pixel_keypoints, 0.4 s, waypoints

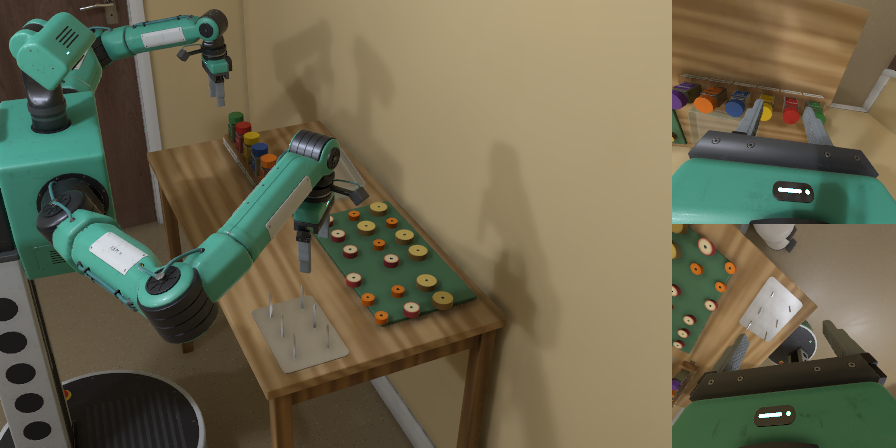R -41 47 1502, -1 83 55, -27 53 -80, 110. L -335 -358 2209, -1 83 55, -39 -52 76, 59. Base. Camera 1154, 1 -83 -55

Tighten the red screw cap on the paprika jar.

R478455500487508500468564500 L377251500377303499384319499 B500500500
